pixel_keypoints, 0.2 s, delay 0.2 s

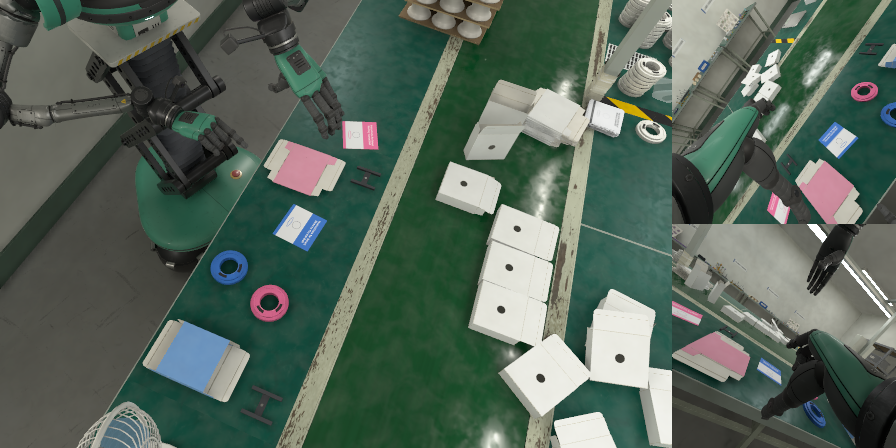R -265 -188 1155, 55 61 57, 75 -5 -66, 71, tips 15 -12 123, 15 105 124, 6 43 74, -10 40 66, -21 39 60. L -76 -227 960, -7 48 88, -70 -65 30, 96, tips 15 36 106, 21 -129 107, 4 -130 108, -13 -131 105, -30 -122 87. Base. Camera 1039, 6 -50 -86

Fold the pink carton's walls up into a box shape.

R390338541414391532430383550t500517501i500482502m500500501r500500500l500500500 L457315593451322588467389600t500486510i500512510m500512510r500512510l502508508 B500500500
